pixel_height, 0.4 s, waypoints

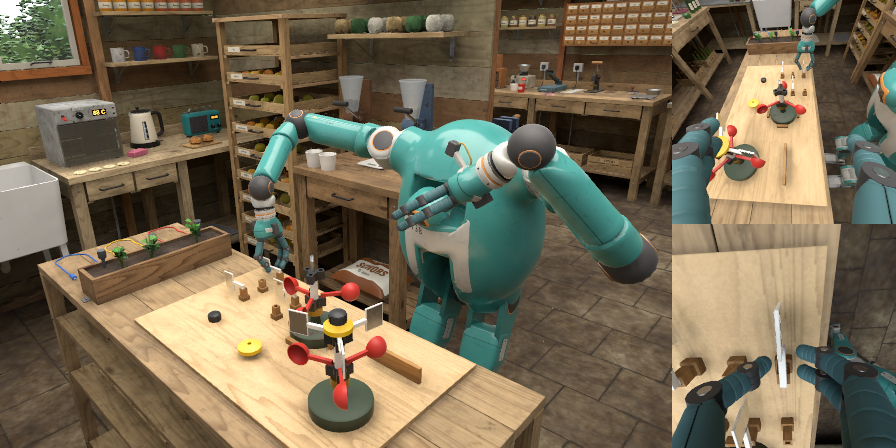R -207 655 1364, 9 99 -12, 71 2 71, 25, tips 0 -21 145, 12 20 146, -12 21 146. L 157 332 899, -61 62 49, 69 11 71, 126, tips 0 75 145, 12 -74 147, -12 -74 147. Base. Camera 715, -1 36 93, 100 3 0

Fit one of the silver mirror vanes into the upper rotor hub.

R273264061500500500494t500504499i500496499m500497499 L424212384500500500500 B500500500
